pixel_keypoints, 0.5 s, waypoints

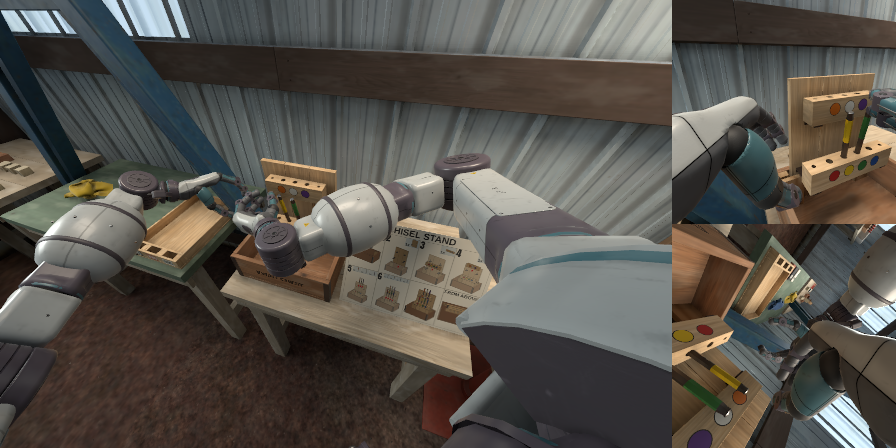R -206 -74 641, 5 -71 71, -97 14 21, 18, tips 21 39 153, 29 77 155, 6 77 154. L -337 -73 764, 63 53 57, -37 85 -37, 69, tips 21 -13 153, 30 -102 154, 6 -103 154. Base. Head -32 44. Camera 735, 0 -72 -69

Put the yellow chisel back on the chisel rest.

R423532678449491635437488642t500500500i500500501 L367433499393484496409449501t500500500i500500500m500499500 B500500500
